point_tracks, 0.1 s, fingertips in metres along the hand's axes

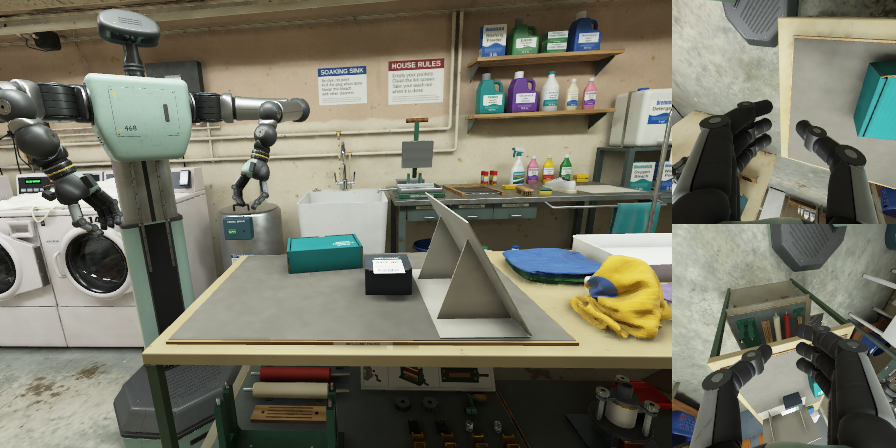R -602 6 866, 33 83 45, 4 -49 87, 27, tips 0 -23 145, 23 21 146, 0 22 147, -23 21 146. L -294 -69 1114, -25 97 -1, 96 25 -8, 28, tips 0 23 145, 23 -22 146, 0 -22 146, -23 -22 146. Base. Camera 1222, -4 -97 -24
0: (71.2, 184.3, 0.812)
1: (96.7, 229.9, 0.845)
2: (108.4, 220.9, 0.886)
3 thumb: (0.000, -0.023, 0.145)
4 index: (0.023, 0.021, 0.146)
5 middle: (0.000, 0.022, 0.147)
6 ring: (-0.023, 0.021, 0.146)
10: (256.0, 167.4, 1.115)
11: (253.6, 204.0, 1.112)
12: (240.1, 200.4, 1.115)
13 thumb: (0.000, 0.023, 0.145)
14 index: (0.023, -0.022, 0.146)
15 middle: (0.000, -0.022, 0.146)
16 ring: (-0.023, -0.022, 0.146)
base: (0.000, 0.000, 0.000)

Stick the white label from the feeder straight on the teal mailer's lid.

0: (71.4, 184.3, 0.812)
1: (96.8, 229.9, 0.845)
2: (108.6, 220.9, 0.886)
4 index: (0.023, 0.022, 0.146)
6 ring: (-0.023, 0.022, 0.146)
10: (256.1, 167.4, 1.115)
11: (253.7, 204.0, 1.112)
12: (240.2, 200.5, 1.115)
15 middle: (0.000, -0.022, 0.147)
16 ring: (-0.023, -0.022, 0.147)
base: (0.050, -0.040, 0.047)
